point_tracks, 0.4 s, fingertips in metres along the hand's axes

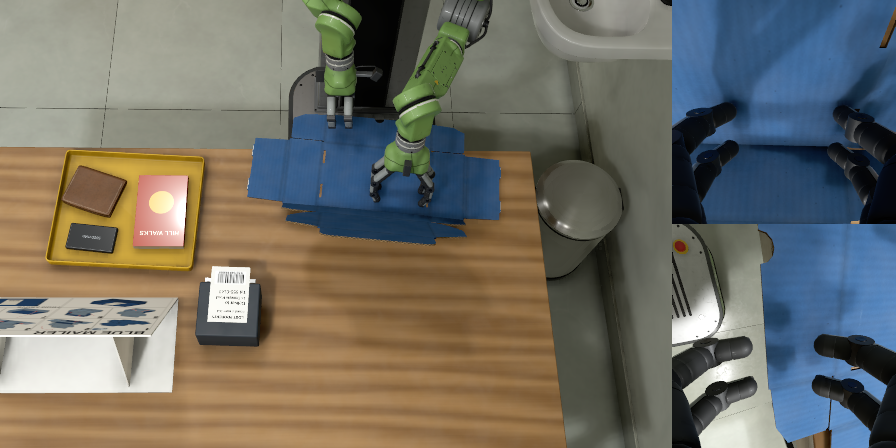R 14 -242 1809, 4 67 75, -7 75 -66, 44, tips 18 -30 131, 18 30 130, -18 30 131, -18 -30 131. L 138 -67 1732, -7 64 76, 99 10 1, 78, tips 18 47 147, 18 -47 146, -18 -48 147, -18 48 147. Base. Camera 2399, 4 -40 -92
0: (339.4, 73.2, 1.720)
1: (342.1, 106.8, 1.830)
2: (340.3, 125.4, 1.788)
3 thumb: (0.018, -0.030, 0.131)
4 index: (0.018, 0.030, 0.130)
5 middle: (-0.018, 0.030, 0.131)
6 ring: (-0.018, -0.030, 0.131)
10: (406.6, 152.9, 1.640)
11: (421.3, 194.5, 1.732)
12: (376.1, 189.9, 1.731)
13 thumb: (0.018, 0.047, 0.147)
14 index: (0.018, -0.047, 0.146)
15 middle: (-0.018, -0.048, 0.147)
16 ring: (-0.018, 0.048, 0.147)
base: (0.000, 0.000, 0.000)

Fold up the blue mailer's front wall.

0: (338.6, 82.2, 1.743)
1: (340.8, 118.6, 1.848)
2: (339.3, 135.3, 1.802)
3 thumb: (0.018, -0.031, 0.131)
6 ring: (-0.018, -0.030, 0.130)
10: (406.4, 155.5, 1.653)
11: (423.1, 196.4, 1.745)
12: (375.5, 192.0, 1.745)
13 thumb: (0.019, 0.049, 0.147)
14 index: (0.018, -0.052, 0.148)
15 middle: (-0.018, -0.047, 0.146)
